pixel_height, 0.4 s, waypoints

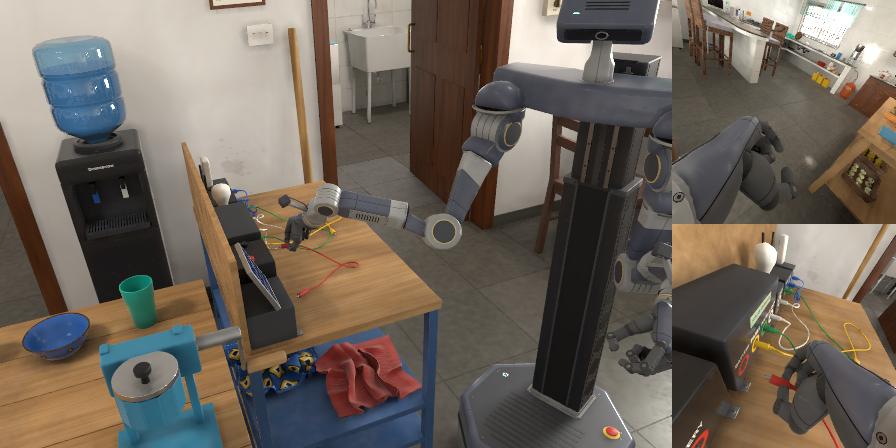R -179 751 1301, -39 91 -12, -29 1 96, 0, tips 18 36 106, 19 56 108, 7 43 64, -9 41 58, -21 40 52. L 452 664 709, -82 57 3, 3 0 100, 12, tips 17 -28 107, 18 -67 107, 6 -43 74, -10 -40 66, -22 -40 59. Base. Camera 815, -3 46 89, 100 6 0

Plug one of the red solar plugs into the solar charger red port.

R280253041500497500500t503519488i504482487m500501499r499501499l500502498 L612358151500500500501t500500500i500500500m500500500l500500499 B500500500
